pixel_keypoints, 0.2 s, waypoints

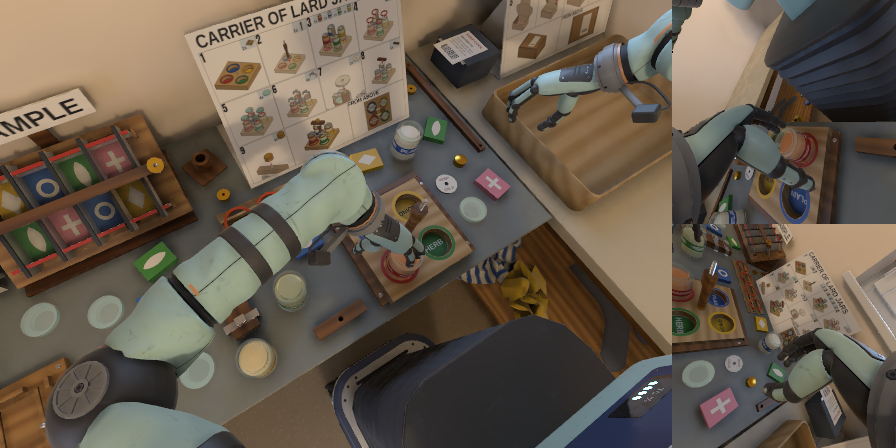R 330 -178 591, -4 42 91, -91 -39 14, 36, tips 13 15 104, 18 64 105, 3 64 106. L 78 51 564, -5 38 92, -98 -18 2, 76, tips 13 5 105, 18 -83 106, 4 -84 106. Base. Camera 656, 6 -41 -91

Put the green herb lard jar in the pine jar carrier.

R737256500704353501675336499t500500500i500500500m500500500 L528516485489554482548559491t500500500i500500500m500500500 B500500500
